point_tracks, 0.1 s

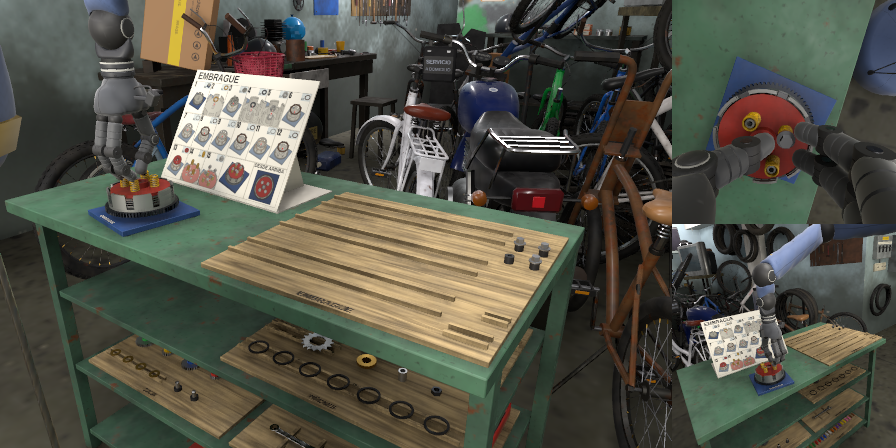R -409 -113 1058, 0 93 38, -44 34 -83, 18, tips 0 -21 177, 15 20 178, -15 20 178. Base. Camera 403, 0 -93 -37
0: (122.4, 106.3, 1.013)
1: (138.6, 164.4, 1.074)
2: (124.1, 169.1, 1.042)
3: (0.000, -0.021, 0.177)
4: (0.015, 0.020, 0.178)
5: (-0.015, 0.020, 0.178)
base: (0.000, 0.000, 0.000)

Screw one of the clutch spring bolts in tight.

0: (122.2, 106.4, 1.013)
1: (134.4, 164.2, 1.076)
2: (127.5, 169.5, 1.040)
3: (0.000, -0.022, 0.177)
4: (0.015, 0.019, 0.178)
5: (-0.015, 0.021, 0.178)
